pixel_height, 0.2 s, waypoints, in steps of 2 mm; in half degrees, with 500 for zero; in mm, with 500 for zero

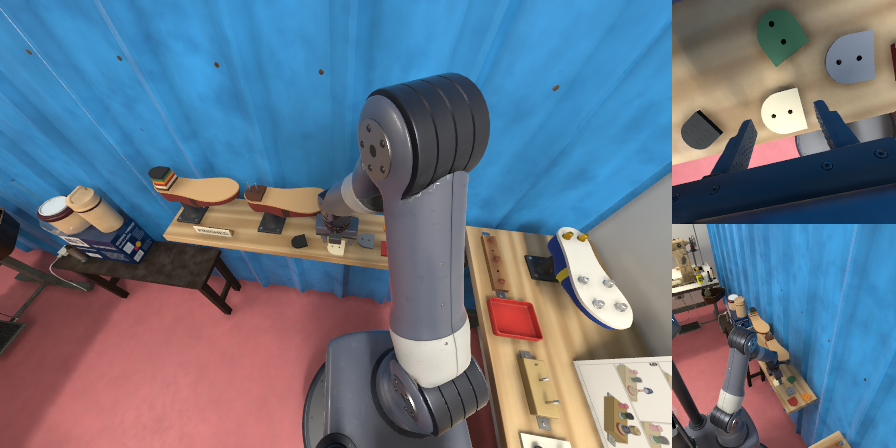R 6 649 421, 2 98 18, 99 1 -14, 66. Camera 1556, 0 80 60, 100 0 0

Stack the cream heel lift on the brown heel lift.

R334240455500500500500
